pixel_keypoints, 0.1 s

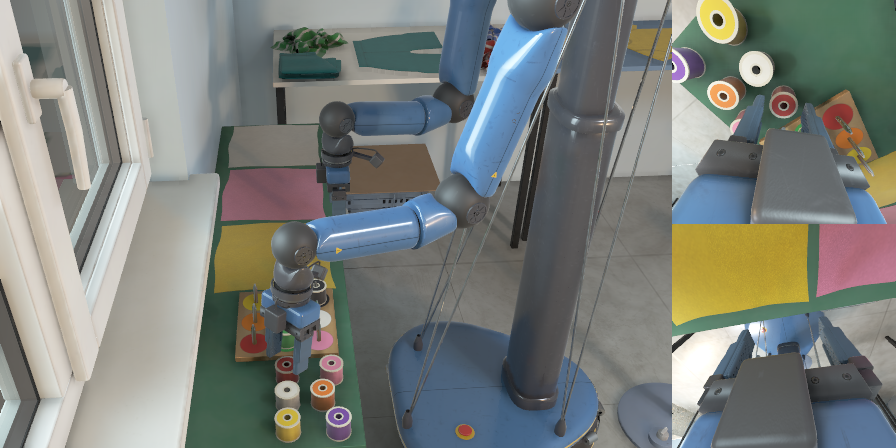R 3 -34 1619, 0 83 55, -7 -55 83, 94. L -85 231 1243, -9 89 46, -75 -36 56, 54. Base. Camera 1682, 0 -83 -55

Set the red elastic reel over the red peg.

R500407500 L454620506436691506466721506 B500500500
